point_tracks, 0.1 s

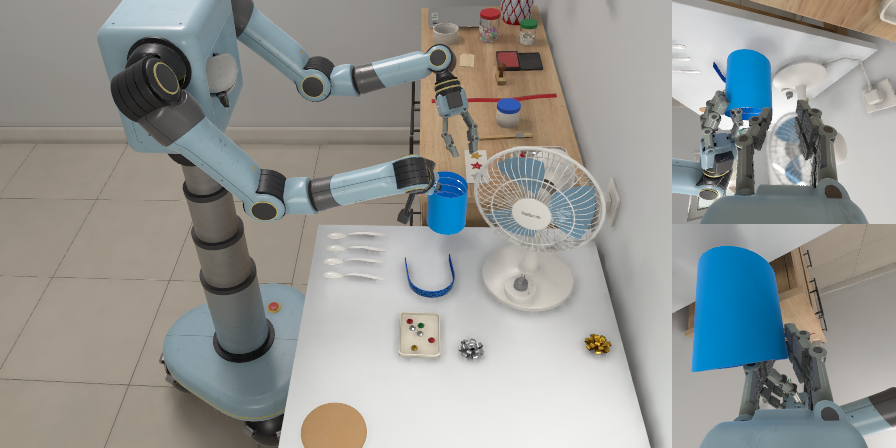R 227 -94 1622, 31 5 95, -89 -35 30, 3. L 310 -176 1631, 24 97 -2, 97 -24 0, 32. Camera 1180, -7 -75 -66
0: (420.0, 178.7, 1.508)
1: (433.8, 185.7, 1.619)
2: (424.9, 182.5, 1.626)
10: (450.9, 102.5, 1.633)
11: (473.6, 147.8, 1.631)
12: (452.7, 153.0, 1.631)

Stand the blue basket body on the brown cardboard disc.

0: (405.5, 183.0, 1.486)
1: (424.9, 191.4, 1.591)
2: (417.7, 187.7, 1.599)
10: (448.9, 98.4, 1.644)
11: (470.7, 143.7, 1.642)
12: (450.0, 148.6, 1.642)
